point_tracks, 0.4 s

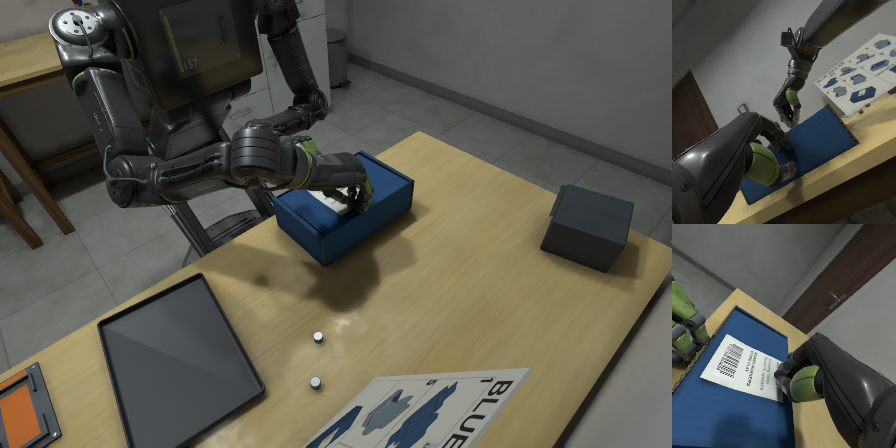R 25 -42 702, 29 60 74, 83 -55 12, 0, tips 14 47 121, 21 52 126, 3 52 125, -13 51 122, -27 53 109. L -56 -87 814, 57 81 -13, -29 35 89, 18, tips 15 -28 124, 23 -61 124, 6 -62 123, -10 -41 65, -21 -39 60. Base. Camera 1327, -5 -72 -70
0: (328.8, 150.7, 0.613)
1: (344.2, 202.6, 0.701)
2: (353.3, 196.6, 0.703)
3: (0.014, 0.047, 0.121)
4: (0.021, 0.052, 0.126)
5: (0.003, 0.052, 0.125)
6: (-0.013, 0.051, 0.122)
7: (-0.027, 0.053, 0.109)
10: (276.8, 137.2, 0.830)
11: (306.4, 185.6, 0.831)
12: (310.5, 177.6, 0.797)
13: (0.015, -0.028, 0.124)
14: (0.023, -0.061, 0.124)
15: (0.006, -0.062, 0.123)
16: (-0.010, -0.041, 0.065)
17: (-0.021, -0.039, 0.060)
base: (0.000, 0.000, 0.000)

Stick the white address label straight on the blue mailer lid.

0: (313.8, 143.0, 0.643)
1: (329.2, 193.5, 0.733)
2: (338.0, 187.9, 0.735)
3: (0.017, 0.055, 0.118)
4: (0.020, 0.043, 0.122)
5: (0.004, 0.047, 0.124)
10: (277.7, 137.9, 0.829)
11: (307.1, 186.8, 0.834)
12: (311.8, 178.0, 0.795)
13: (0.015, -0.029, 0.124)
14: (0.024, -0.067, 0.125)
15: (0.007, -0.066, 0.126)
16: (-0.010, -0.041, 0.066)
17: (-0.021, -0.039, 0.059)
